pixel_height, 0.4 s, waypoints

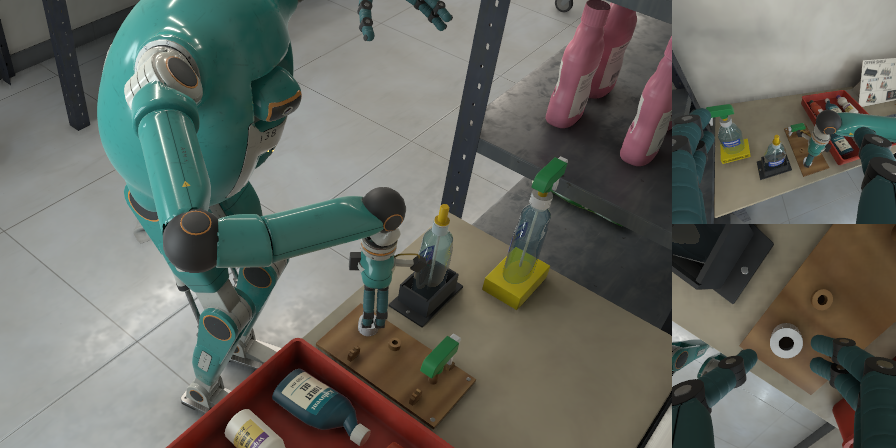R 119 1025 902, 0 100 0, 4 0 -100, 49, tips 0 -34 146, 12 32 147, -12 32 147. L 148 597 1141, 44 42 -79, -86 -5 -50, 126, tips 0 75 145, 12 -74 147, -12 -74 147. Base. Camera 1090, 4 68 74, 100 -6 0

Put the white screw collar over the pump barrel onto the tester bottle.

R368319031500500500499t500500500i500500500m500500501 L405024494 B500500500
